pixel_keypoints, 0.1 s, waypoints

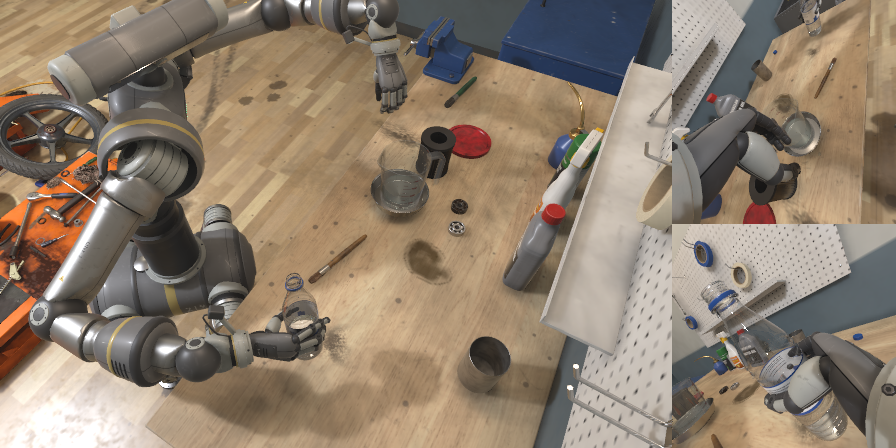R -55 168 837, 55 -46 70, 84 32 -44, 50, tips 12 12 104, 17 80 107, 4 69 105, -11 72 102, -23 75 92. L 109 -289 1080, -4 50 86, -30 -83 47, 26, tips 12 -20 104, 18 -59 105, 4 -59 105, -10 -59 102, -23 -61 92. Camera 919, 0 -60 -80

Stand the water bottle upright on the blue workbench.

R387746466426662459449686467t501519497i500495500m500498499r500499500l499500500 L550258499540306501548330498t500500500i500500500m500500500r500501500l500501500
